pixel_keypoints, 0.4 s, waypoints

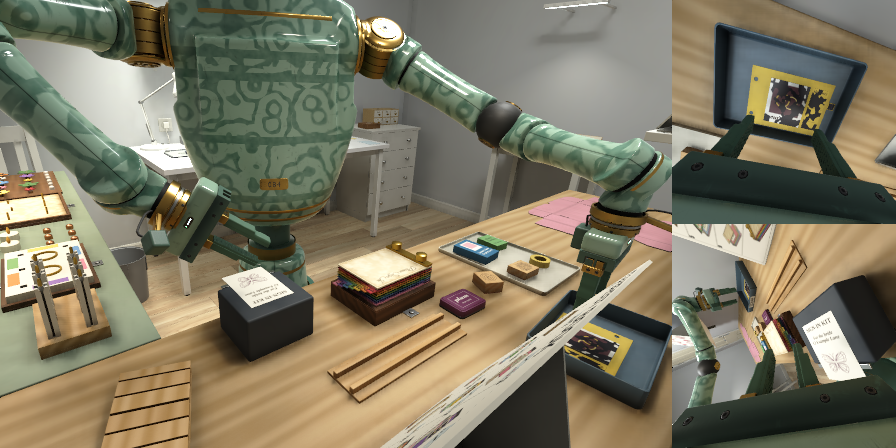R -123 38 588, 80 46 39, -56 80 20, 26. L 414 118 620, -3 93 37, -72 24 -65, 80. Base. Camera 1212, 3 -93 -36

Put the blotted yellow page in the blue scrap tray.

R346480500 L759442508727561508746534508 B500500500
